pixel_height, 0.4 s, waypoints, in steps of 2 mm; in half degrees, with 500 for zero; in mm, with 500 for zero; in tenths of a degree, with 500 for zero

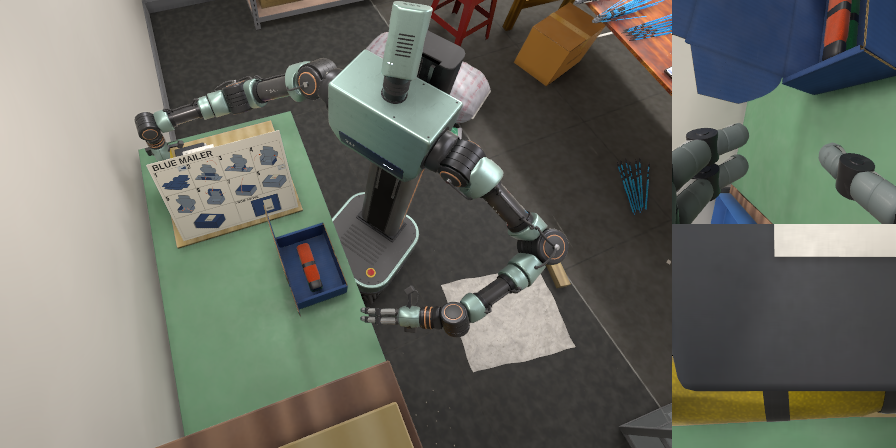R -610 1258 826, -4 100 -2, 38 0 -92, 126, tips 0 -89 136, 12 91 135, -12 91 135. L 118 1107 240, -90 41 15, 44 86 27, 46, tips 0 32 145, 12 -31 146, -12 -31 147. Base. Camera 2038, 2 90 43, 100 -2 0

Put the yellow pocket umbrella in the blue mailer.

R166162406500500500500t500523510i500480510m500480510 L369313466500500500499t500499500i500500500m500500500 B500500500
